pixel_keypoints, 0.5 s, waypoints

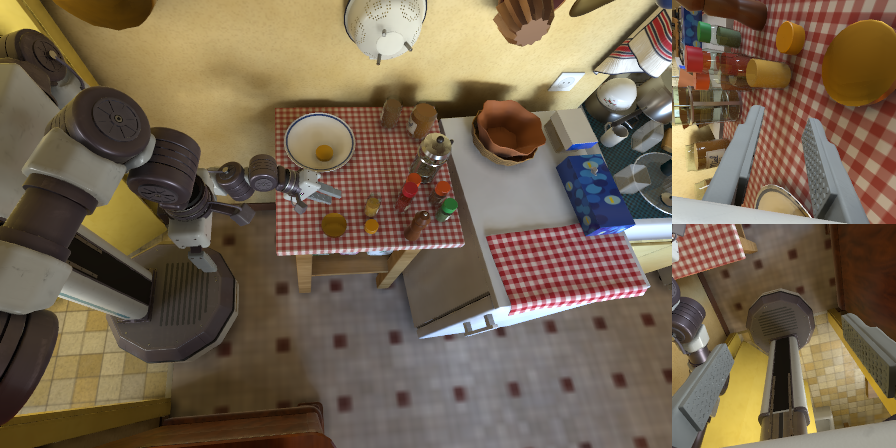R -221 21 647, -7 39 92, 7 92 -39, 104. L -1 -74 1044, 80 23 56, -61 33 73, 36. Camera 1856, 7 -39 -92

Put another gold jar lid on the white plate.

R355472500 L470470505501496497511488493
